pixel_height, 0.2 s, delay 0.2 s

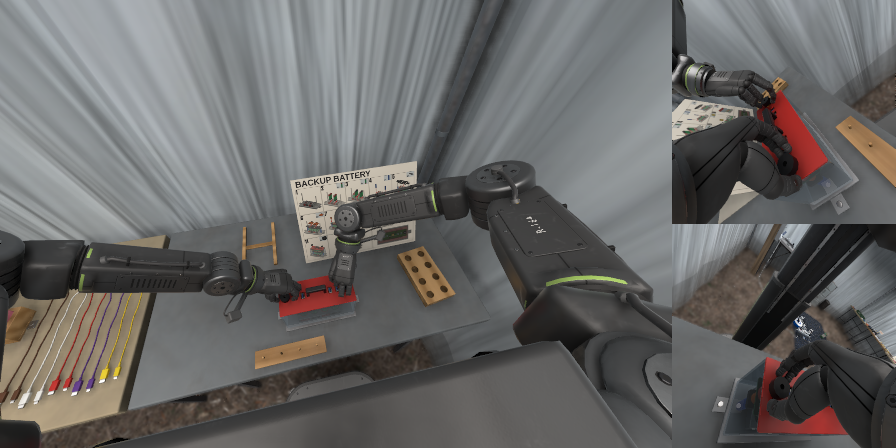R 30 611 256, -1 100 0, -21 0 -98, 29, tips 12 19 104, 20 60 105, 5 60 105, -8 34 52, -18 34 47. L -136 612 218, 0 100 0, -96 0 -27, 30, tips 13 -18 104, 20 -60 105, 5 -61 105, -8 -34 55, -18 -33 49. Base. Camera 753, 0 80 60, 100 0 0

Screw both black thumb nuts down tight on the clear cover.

R346283142500435500501t501500500i500500500m500500500r500500502l501499502 L283296142501434500501t500501500i500499500m500500500r500500500l500500499 B500500500
